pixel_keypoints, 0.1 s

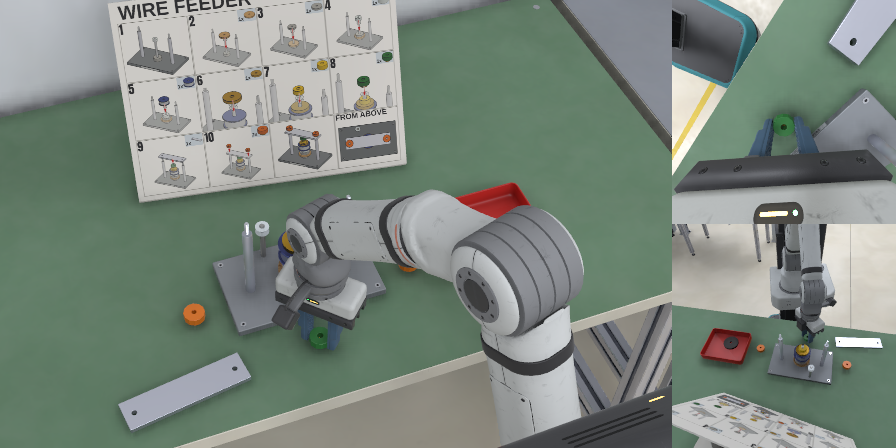R -21 151 1486, -2 65 76, -91 -33 26, 29. Camera 2099, 2 -65 -76

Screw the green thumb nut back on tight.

R484579497490663500477656495
